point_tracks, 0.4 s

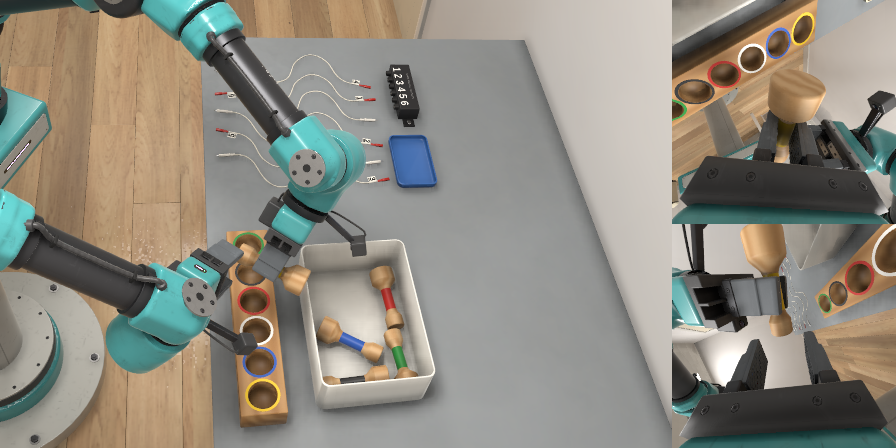R -163 61 1163, 38 -41 83, -35 76 54, 47. L -99 62 1197, -50 81 30, -14 27 -95, 17. Camera 1980, 12 -59 -80
0: (176.6, 305.9, 1.063)
1: (228.5, 247.6, 1.144)
2: (215.7, 281.8, 1.181)
10: (307.8, 198.8, 1.161)
11: (265.4, 269.0, 1.179)
12: (270.9, 261.0, 1.215)

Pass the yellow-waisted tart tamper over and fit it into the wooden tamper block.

0: (188.0, 297.0, 1.081)
1: (238.3, 240.2, 1.162)
2: (225.4, 274.0, 1.199)
10: (307.8, 198.8, 1.161)
11: (266.7, 267.1, 1.187)
12: (269.7, 262.7, 1.207)
